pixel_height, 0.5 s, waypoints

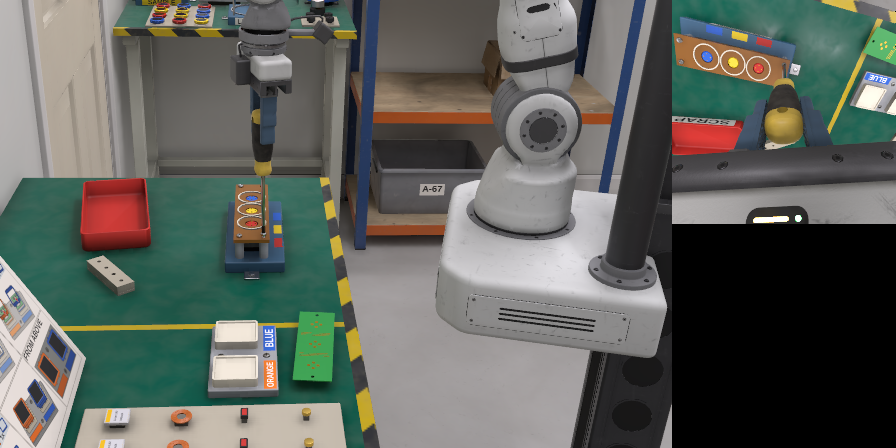R -91 459 1207, -1 100 0, 39 0 -92, 31. Base. Camera 691, 2 45 89, 100 -4 0

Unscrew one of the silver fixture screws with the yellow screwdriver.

R263132230500361500469 B500500500
